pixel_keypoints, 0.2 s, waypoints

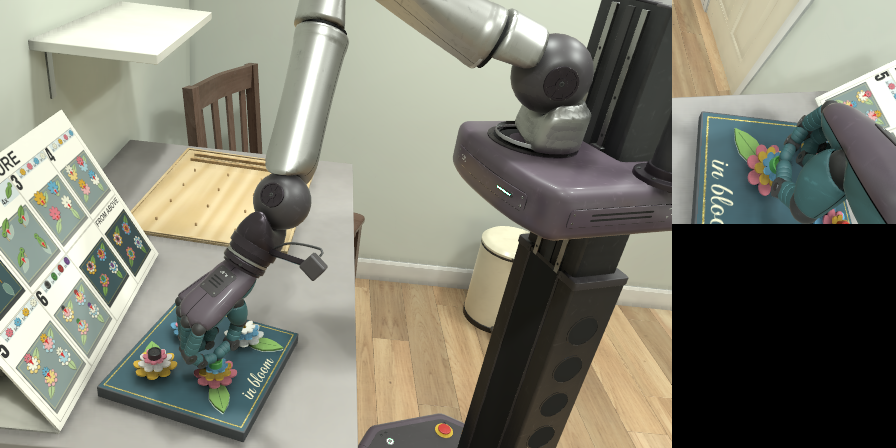R -165 185 790, -11 87 48, -72 26 -64, 0, tips 17 40 106, 19 52 108, 7 44 74, -10 40 66, -22 39 59. Base. Camera 1429, 11 -87 -48

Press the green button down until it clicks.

R378594498384697500370708497t501505497i501494497m500500497r500500497l501501497 B500499500
